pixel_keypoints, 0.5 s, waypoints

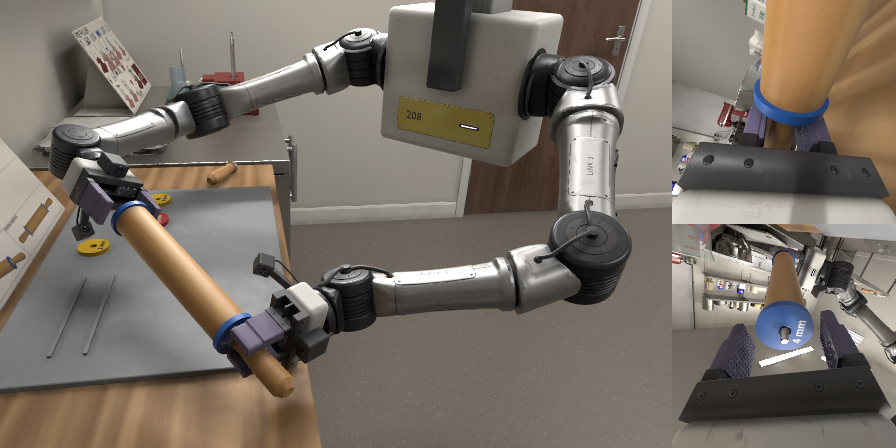R -307 -17 785, 68 56 -48, 52 9 85, 72. L -108 151 637, -73 27 -62, -21 78 59, 31. Base. Camera 517, 3 -89 -46

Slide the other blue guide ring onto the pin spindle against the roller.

R253386556271444583306455557 L484629499407701494410668503
